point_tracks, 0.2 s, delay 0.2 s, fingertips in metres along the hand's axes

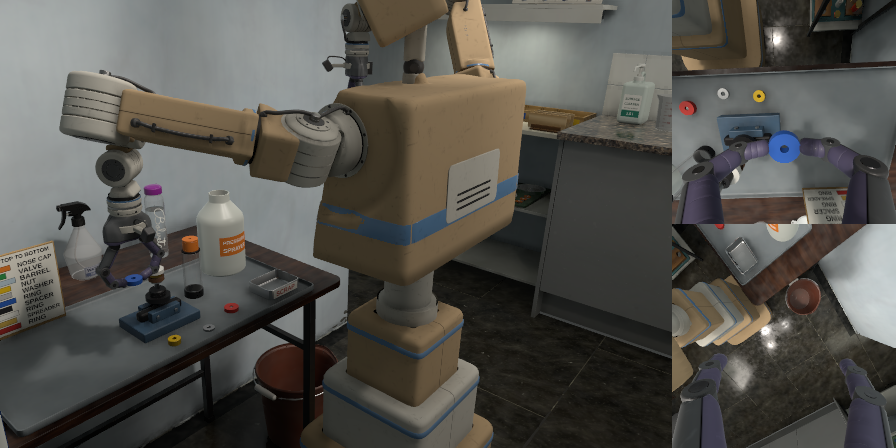R 48 -281 1438, -2 94 35, -21 -35 91, 126, tips 0 -74 146, 0 74 147. L -390 115 1078, -2 93 35, -65 26 -72, 29, tips 0 23 130, 0 -22 130. Base. Camera 645, 2 -94 -35
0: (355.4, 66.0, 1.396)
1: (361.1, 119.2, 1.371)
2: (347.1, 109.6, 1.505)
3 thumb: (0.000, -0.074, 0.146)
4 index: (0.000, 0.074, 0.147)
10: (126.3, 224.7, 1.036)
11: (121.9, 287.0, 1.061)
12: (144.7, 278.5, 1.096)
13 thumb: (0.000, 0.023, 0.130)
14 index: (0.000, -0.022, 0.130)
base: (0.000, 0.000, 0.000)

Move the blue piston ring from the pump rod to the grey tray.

0: (355.4, 66.0, 1.396)
1: (361.1, 119.2, 1.371)
2: (347.2, 109.6, 1.505)
10: (125.5, 275.3, 1.042)
11: (124.4, 334.5, 1.072)
12: (140.2, 327.7, 1.096)
13 thumb: (0.000, 0.019, 0.128)
14 index: (0.000, -0.014, 0.128)
